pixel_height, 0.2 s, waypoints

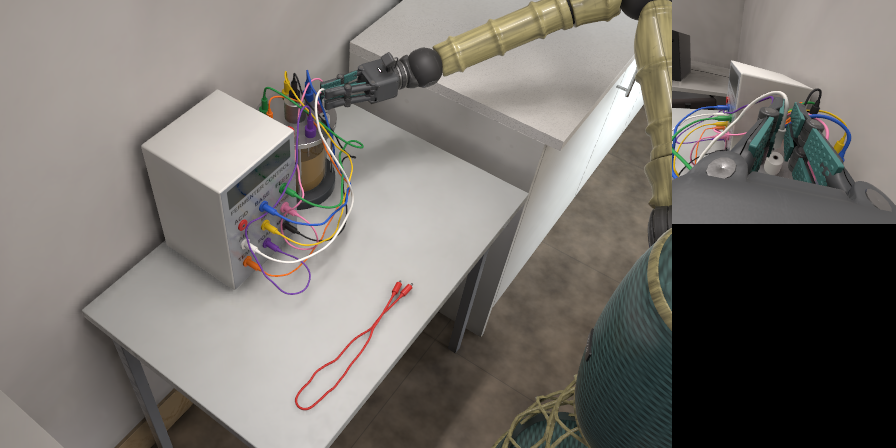R 6 989 1200, -91 0 -42, -42 0 91, 12. Base. Camera 1283, 1 76 65, 100 -2 0

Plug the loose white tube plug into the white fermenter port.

R328093293499500500488 B500500500
